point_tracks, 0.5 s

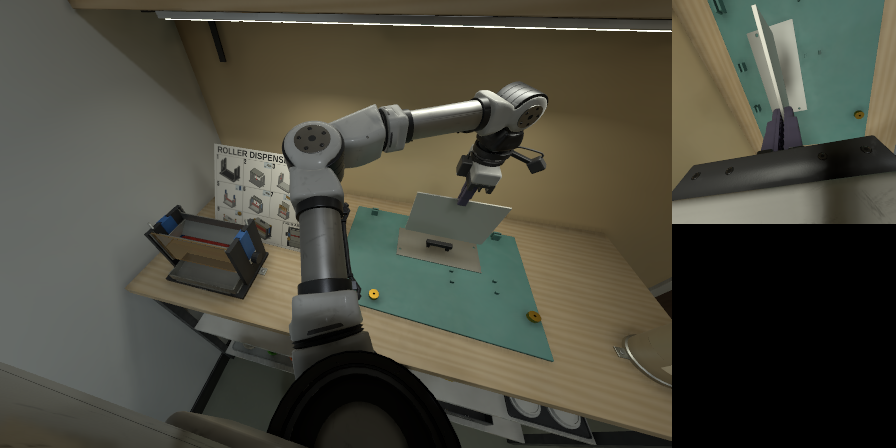R 320 -62 564, 3 63 78, -29 75 -60, 3. Base. Head 14 46. Camera 605, 0 -69 -72
0: (485.6, 157.5, 0.471)
1: (461.8, 195.3, 0.571)
2: (462.3, 201.6, 0.557)
base: (0.000, 0.000, 0.000)
head: (0.243, 0.804)

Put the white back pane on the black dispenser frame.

0: (424.0, 163.4, 0.437)
1: (409.7, 203.7, 0.535)
2: (409.1, 209.6, 0.523)
